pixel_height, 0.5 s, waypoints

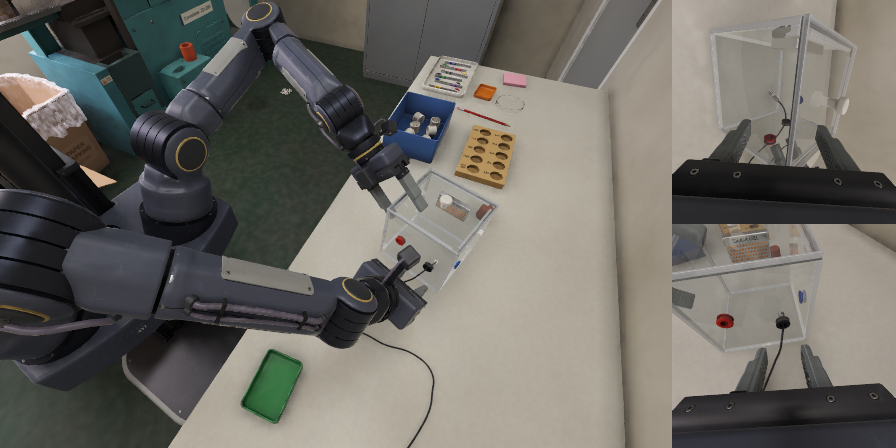R 134 530 268, 57 64 51, 67 0 -74, 40. L 131 469 396, 57 63 -53, 46 -78 -43, 78. Camera 596, -1 79 61, 100 1 0

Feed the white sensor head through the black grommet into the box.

R399283044506526492488 L404209123501500501496
